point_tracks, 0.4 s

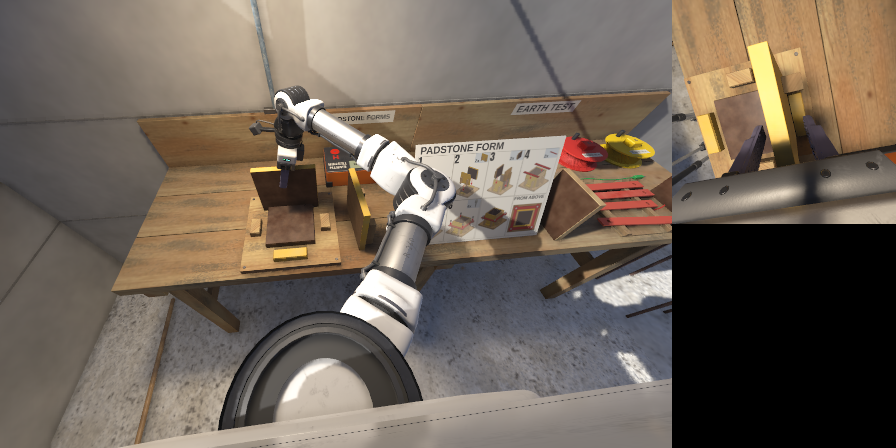R -156 -141 724, -25 61 75, -10 -79 61, 52. Base. Camera 647, 0 -60 -80
0: (286.9, 141.3, 0.634)
1: (282.4, 184.2, 0.702)
2: (283.2, 168.1, 0.746)
base: (0.000, 0.000, 0.000)

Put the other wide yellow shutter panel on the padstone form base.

0: (286.2, 127.6, 0.599)
1: (281.6, 174.1, 0.668)
2: (282.4, 157.9, 0.711)
